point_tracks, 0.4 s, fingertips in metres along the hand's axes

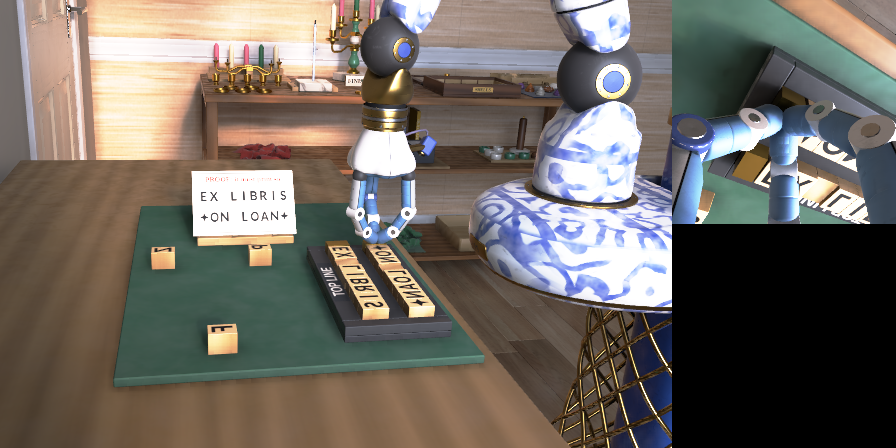R 55 15 991, -5 95 31, 20 32 -93, 0, tips 0 -9 144, 6 3 143, -5 3 143. Base. Camera 377, 5 -95 -32
0: (381.1, 148.0, 0.953)
1: (372.9, 231.3, 1.000)
2: (376.6, 236.1, 0.981)
3 thumb: (0.000, -0.009, 0.144)
4 index: (0.006, 0.003, 0.143)
5 middle: (-0.005, 0.003, 0.143)
base: (0.000, 0.000, 0.000)

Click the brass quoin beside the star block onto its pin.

0: (381.3, 140.2, 0.950)
1: (372.1, 222.4, 1.004)
2: (379.1, 231.0, 0.970)
3 thumb: (0.000, -0.018, 0.147)
4 index: (0.016, 0.009, 0.147)
5 middle: (-0.016, 0.009, 0.147)
